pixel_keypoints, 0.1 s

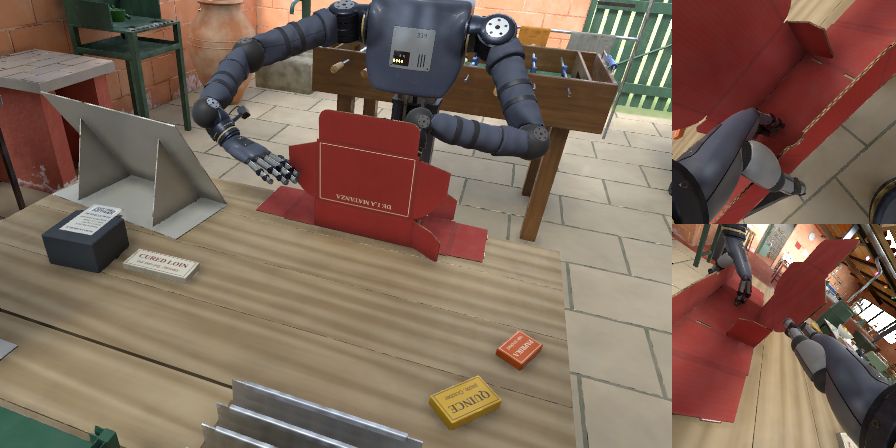R -172 -92 1190, 21 91 37, 82 4 -57, 30, tips 55 104 74, 27 144 96, 4 154 102, -18 145 97, -39 122 87. L 148 -51 1284, 3 79 62, 53 -54 66, 89, tips 15 3 125, 21 -101 126, 4 -101 125, -12 -102 121, -28 -101 104. Base. Camera 1422, 5 -85 -52

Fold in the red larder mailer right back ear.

R416368513422439513437438513i500499500m500500500r500499500l499501497 L557416502565455505545491503t500500500m500499501r500500500l500500500 B500500500
